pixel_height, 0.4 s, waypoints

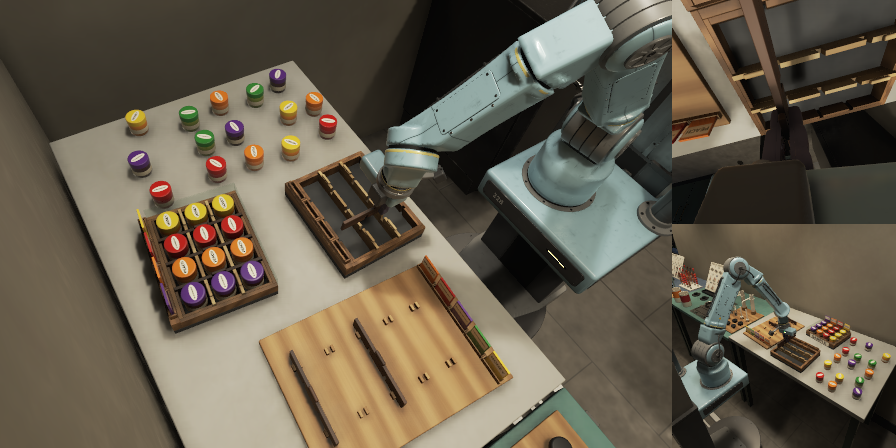R 159 759 537, -7 99 12, -54 -14 83, 5. Base. Camera 861, 8 84 54, 100 -9 0

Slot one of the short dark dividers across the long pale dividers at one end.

R380207094500500500495 B500501500
